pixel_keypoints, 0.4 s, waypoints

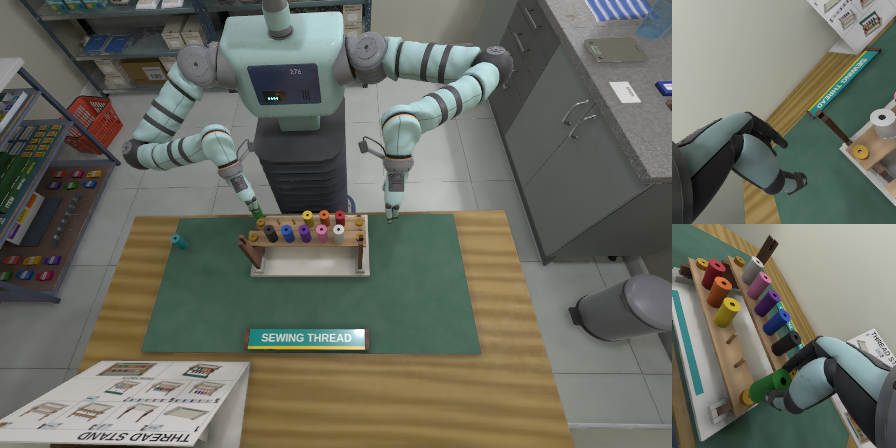R -237 -51 884, 5 48 88, 46 77 -45, 13, tips 12 21 104, 12 55 105, 5 37 53. L 129 -31 745, 5 47 88, 1 -88 47, 25, tips 12 -13 104, 12 -65 105, 5 -36 62. Base. Camera 913, -5 -48 -88

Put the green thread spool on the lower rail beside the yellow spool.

R442437487449470485452478492t502518495i503482494m500500500 L558437500552471498553490503t500500500m500500499 B500500500
